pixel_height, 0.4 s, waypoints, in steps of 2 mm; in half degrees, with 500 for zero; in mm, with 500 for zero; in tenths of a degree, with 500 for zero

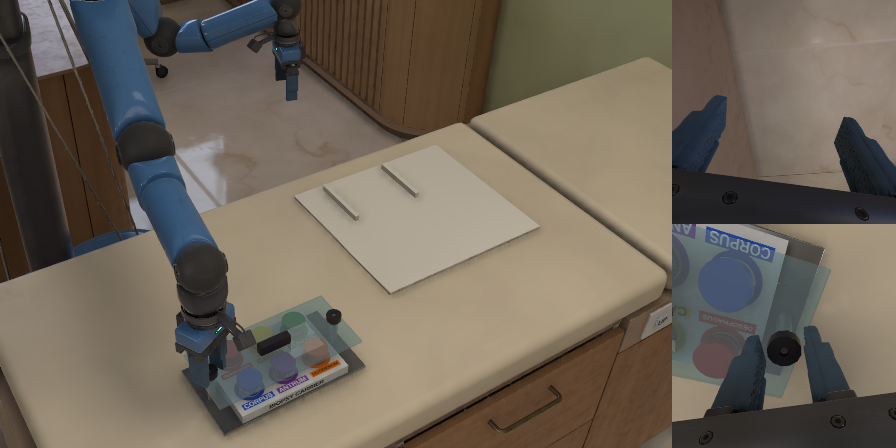R -166 1066 916, 0 100 0, -49 0 -87, 35. L -86 1109 1906, 0 100 0, -30 0 95, 94. Base. Camera 1925, 2 63 77, 100 -4 0

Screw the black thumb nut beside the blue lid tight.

R209368429500398500500 L285084408 B500500500
